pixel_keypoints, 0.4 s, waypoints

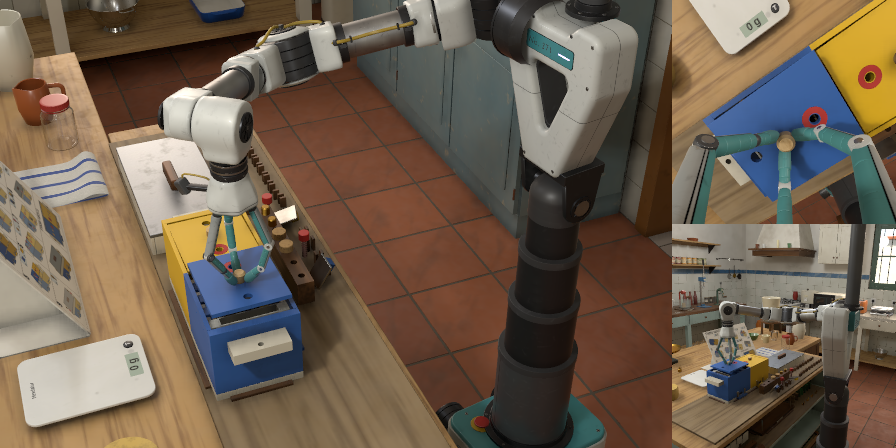R -163 87 1650, 2 82 57, 68 -43 60, 16, tips 0 -13 198, 14 8 199, -11 8 199. Base. Camera 1212, -2 -82 -57

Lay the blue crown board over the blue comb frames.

R399507502399595507409586502t500520492i475484488m523486489 B500500500
